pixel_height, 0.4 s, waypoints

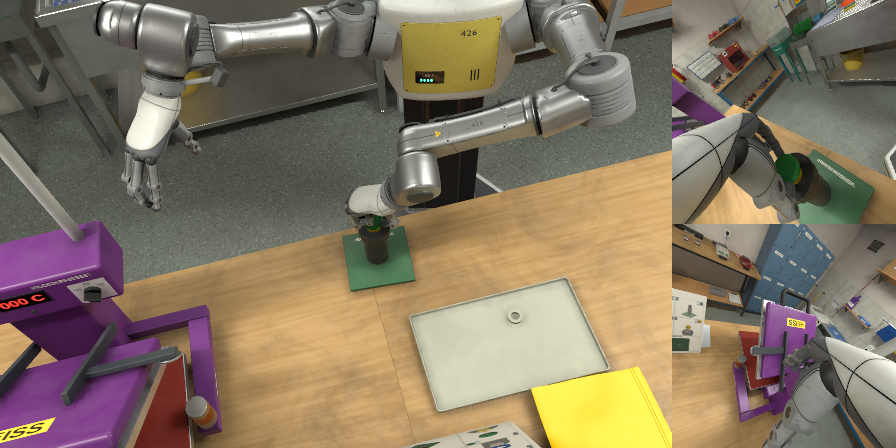R -364 817 654, 0 100 0, -54 0 -84, 104, tips 9 -10 133, 25 112 135, 7 113 135, -11 113 131. L -61 1158 763, 1 100 2, 96 -1 -27, 24, tips 15 -21 122, 17 -74 123, 7 -48 70, -11 -46 62. Camera 1321, -10 83 55, 99 12 0

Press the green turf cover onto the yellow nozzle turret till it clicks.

R175175504500499500500 L371221164500500500501t500501500i500499500m500500500r500500500
